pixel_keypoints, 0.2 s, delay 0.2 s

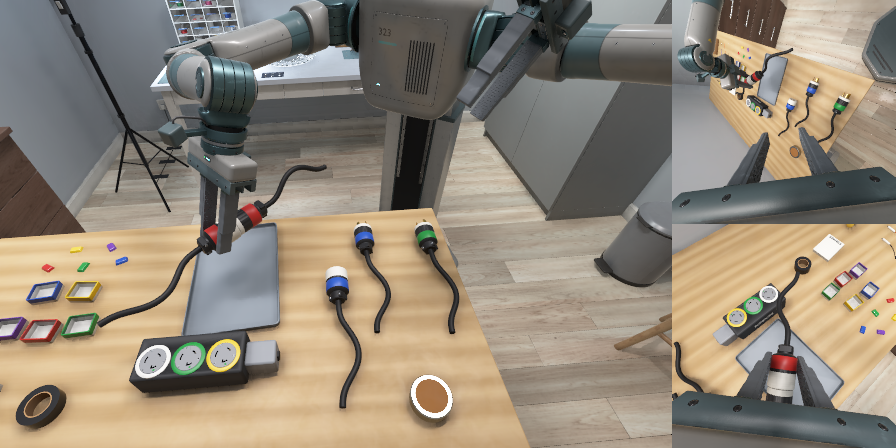R -214 26 603, -23 86 46, -71 -47 52, 44. L 205 -176 497, -55 76 36, 61 7 79, 54. Camera 587, -3 -71 -70

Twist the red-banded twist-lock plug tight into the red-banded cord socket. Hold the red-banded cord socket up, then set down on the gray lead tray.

R390489617388578613375554599 L699201500
